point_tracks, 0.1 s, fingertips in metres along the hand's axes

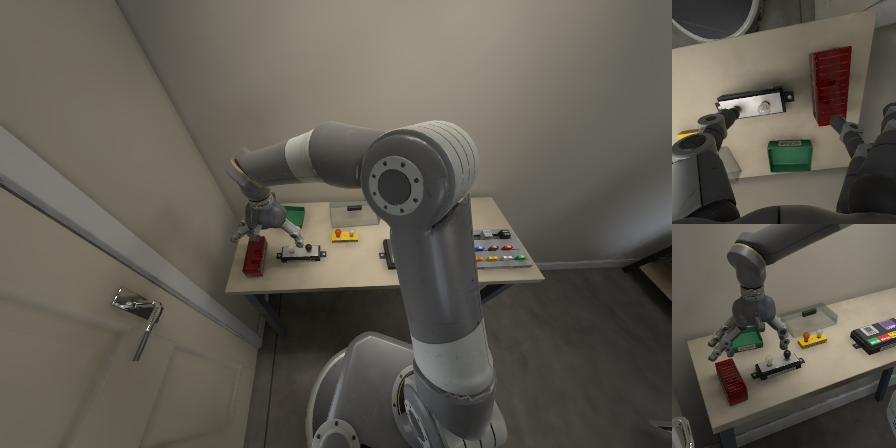R -197 49 732, 0 61 79, -99 -13 10, 133, tips 0 -80 176, 30 125 157, 0 77 178, -30 125 157. Base. Camera 729, 0 -62 -79
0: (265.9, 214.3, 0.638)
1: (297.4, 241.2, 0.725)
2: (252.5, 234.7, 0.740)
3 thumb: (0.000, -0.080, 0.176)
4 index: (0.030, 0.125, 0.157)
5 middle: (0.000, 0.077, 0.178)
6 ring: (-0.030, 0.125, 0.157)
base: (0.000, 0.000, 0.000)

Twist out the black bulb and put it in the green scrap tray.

0: (274.7, 213.7, 0.639)
1: (300.3, 244.6, 0.717)
2: (265.4, 230.4, 0.751)
3 thumb: (0.000, -0.072, 0.176)
4 index: (0.030, 0.124, 0.157)
5 middle: (0.000, 0.063, 0.178)
